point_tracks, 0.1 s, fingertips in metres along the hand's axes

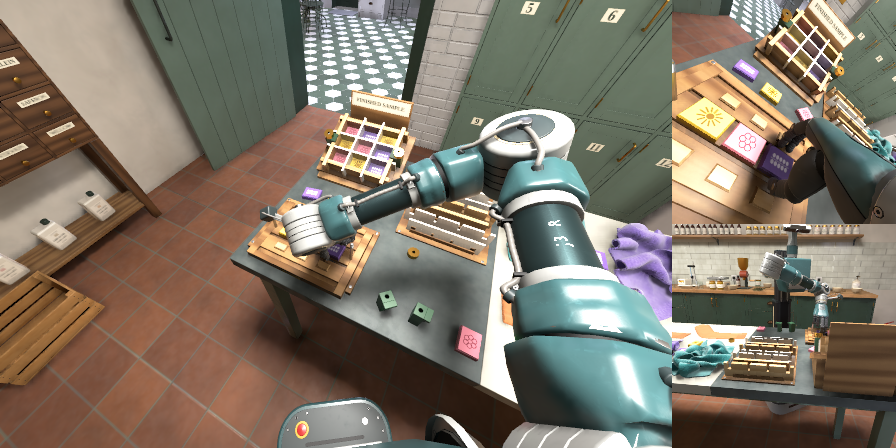R -9 55 621, 3 63 78, 45 -70 55, 47, tips 15 15 124, 24 77 125, 6 77 125, -10 40 63, -20 36 58. Base. Camera 559, 0 -63 -78
0: (329.4, 213.4, 0.527)
1: (325.3, 255.2, 0.602)
2: (337.5, 235.1, 0.639)
3 thumb: (0.015, 0.015, 0.124)
4 index: (0.024, 0.077, 0.125)
5 middle: (0.006, 0.077, 0.125)
6 ring: (-0.010, 0.040, 0.063)
7 little: (-0.020, 0.036, 0.058)
base: (0.000, 0.000, 0.000)

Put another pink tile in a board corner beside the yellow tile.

0: (330.0, 202.5, 0.504)
1: (324.5, 250.4, 0.574)
2: (339.2, 224.3, 0.621)
3 thumb: (0.015, 0.007, 0.124)
4 index: (0.024, 0.086, 0.125)
5 middle: (0.006, 0.086, 0.125)
6 ring: (-0.010, 0.040, 0.065)
7 little: (-0.021, 0.039, 0.059)
